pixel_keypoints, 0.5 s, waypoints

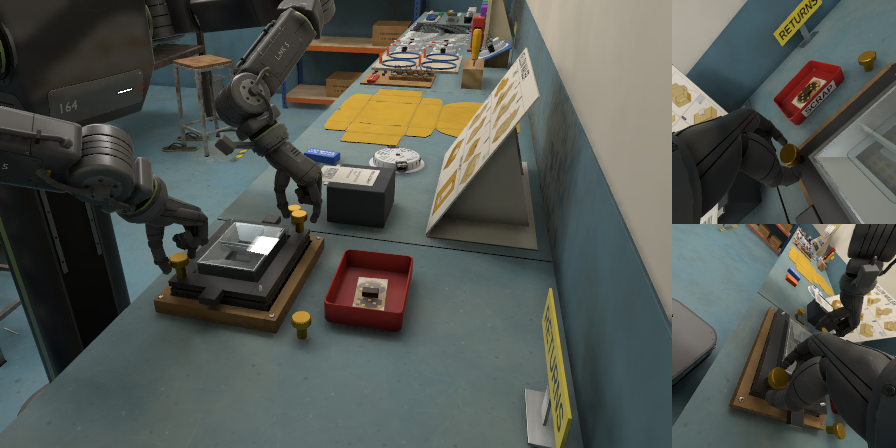R -222 49 750, 0 89 46, 51 -39 76, 20, tips 13 16 104, 13 62 105, 5 36 62, -9 34 55, -18 33 49. L -59 -16 871, -1 88 47, -94 -16 29, 21, tips 12 -16 105, 12 -63 106, 5 -36 62, -8 -34 56, -18 -33 50. Base. Camera 473, -1 -88 -47

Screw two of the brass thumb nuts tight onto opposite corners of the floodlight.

R330431498344560496344536506t500500500i500500500m500500500r500500500l501499501 L460379498453486484474480514t500500500i500501500m500500500l500501499 B500500500
